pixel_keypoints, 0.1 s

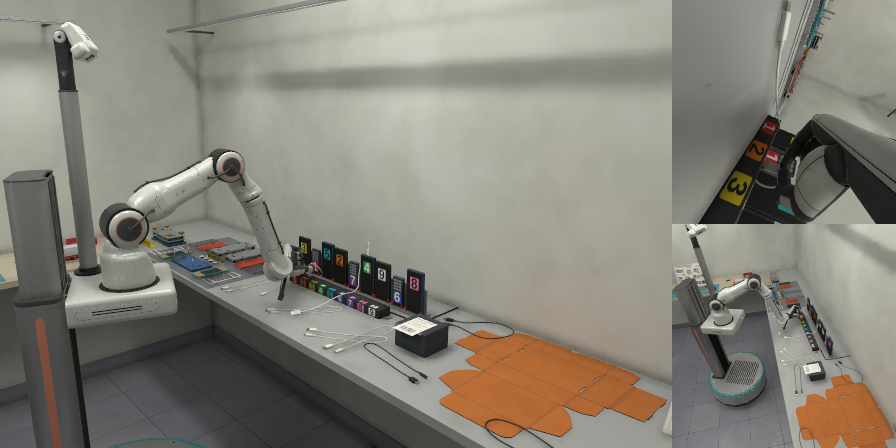R -104 174 2173, 74 11 67, -64 -22 74, 0, tips 24 57 155, 26 75 157, 10 64 89, -15 61 79, -32 60 72. Base. Camera 1538, -1 -97 -24

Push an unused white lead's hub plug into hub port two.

R450561500475564500472562500t502508496i502491495m500500500r500500500l501500500 B500500500
